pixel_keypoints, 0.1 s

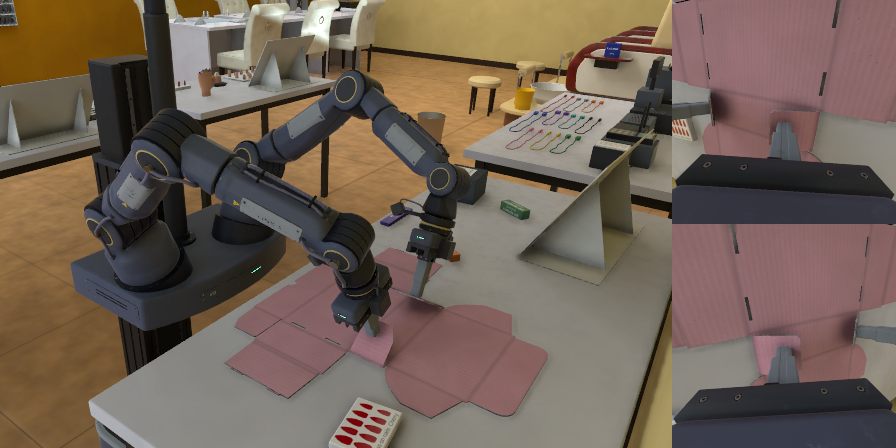R 64 184 994, 21 70 68, 56 -66 51, 0. L 162 131 1117, -26 96 10, 53 6 85, 0. Base. Camera 1409, 3 -91 -42

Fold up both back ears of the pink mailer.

R524602513533670513541654515 L594525503579611501575610501 B500500500
